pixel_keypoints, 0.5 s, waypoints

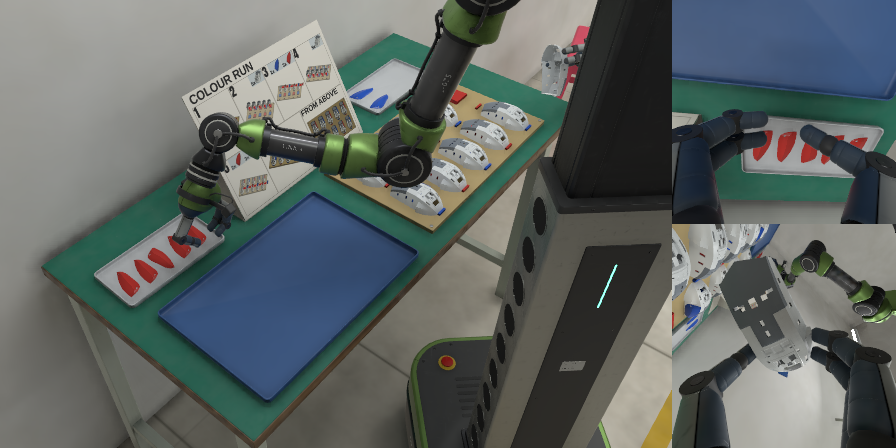R 535 -395 1634, -90 19 -40, 39 -7 -92, 54, tips 0 -36 145, 12 36 146, -12 36 146. L -261 31 1367, -1 73 68, -63 52 -58, 31, tips 0 24 130, 12 -24 130, -12 -24 130. Base. Camera 1050, 0 -71 -70

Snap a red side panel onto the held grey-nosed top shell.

R755248500711260496728249504t500520496i500482497m500483497 L308460521309534521327516518t500500500i500500500m500500500 B500500499
